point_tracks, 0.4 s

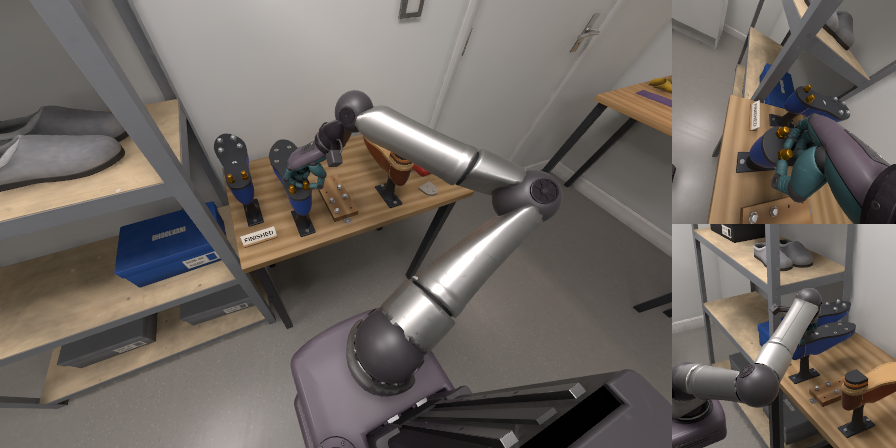R -78 -93 652, 0 61 79, -99 -9 7, 7, tips 18 30 106, 18 61 108, 7 43 74, -10 40 66, -22 39 60. Base. Camera 627, 0 -61 -79
0: (300.0, 149.0, 0.557)
1: (310.3, 188.0, 0.651)
2: (300.1, 187.2, 0.653)
3: (0.018, 0.030, 0.106)
4: (0.018, 0.061, 0.108)
5: (0.007, 0.043, 0.074)
6: (-0.010, 0.040, 0.066)
7: (-0.022, 0.039, 0.060)
base: (0.000, 0.000, 0.000)

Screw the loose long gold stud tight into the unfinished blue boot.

0: (301.1, 149.5, 0.556)
1: (308.4, 190.0, 0.647)
2: (303.8, 185.9, 0.656)
3: (0.018, 0.040, 0.102)
4: (0.020, 0.051, 0.103)
5: (0.007, 0.044, 0.069)
6: (-0.010, 0.040, 0.061)
7: (-0.020, 0.039, 0.056)
